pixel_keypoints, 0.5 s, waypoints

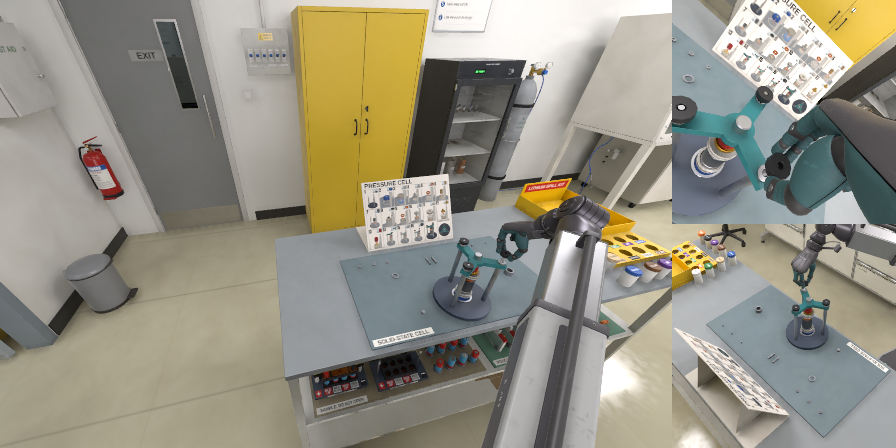R 509 85 781, 0 82 57, -22 -55 80, 22, tips 15 26 122, 24 63 123, 6 63 123, -8 29 64, -17 31 56. Base. Camera 757, 0 -82 -57

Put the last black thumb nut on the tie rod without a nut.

R682493507670547514663538499t501514496i499492498m501493497r500500498l500500501 B500500500
